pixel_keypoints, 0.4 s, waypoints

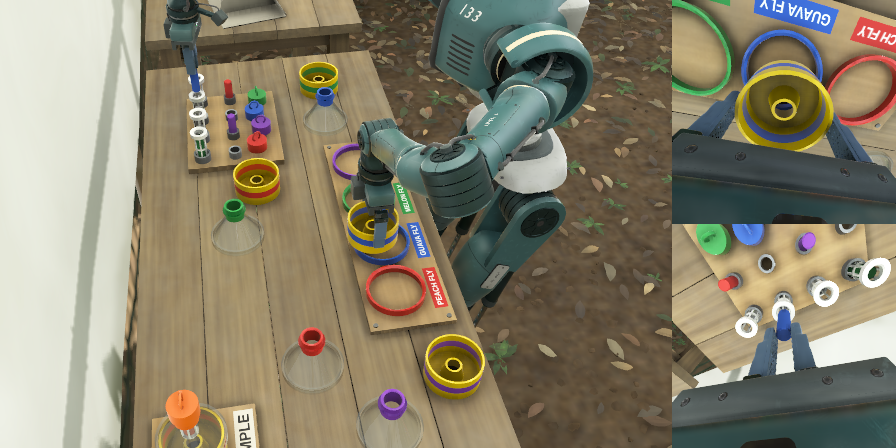R -329 -363 1595, 0 70 71, -2 71 -70, 18. L 73 -4 1363, -1 71 71, 17 70 -70, 99. Base. Camera 1053, 0 -70 -71

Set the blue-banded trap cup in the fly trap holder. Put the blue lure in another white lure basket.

R349192500358257499355269502 L550423508553522510541462507 B499500500
